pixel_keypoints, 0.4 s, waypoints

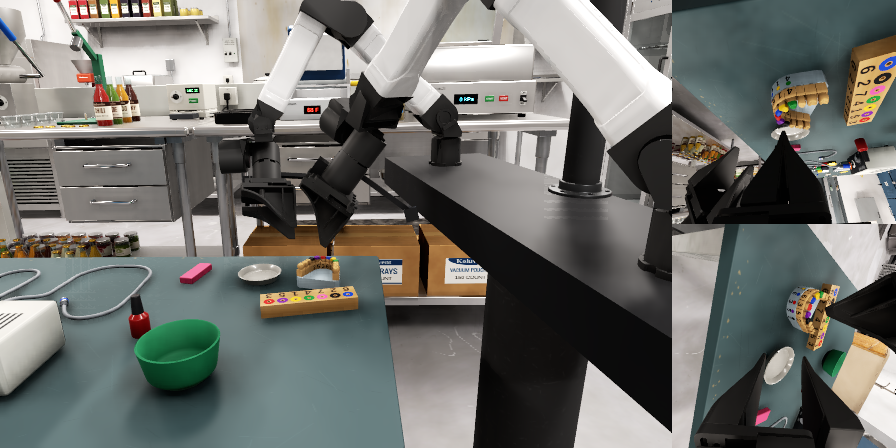R -83 8 850, 11 86 -51, 15 -52 -84, 40. L -16 29 775, -58 77 26, -7 28 -96, 0. Camera 325, -2 -96 -29

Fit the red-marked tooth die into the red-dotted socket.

R452429500454516500457492500 L544378474499470451501457502
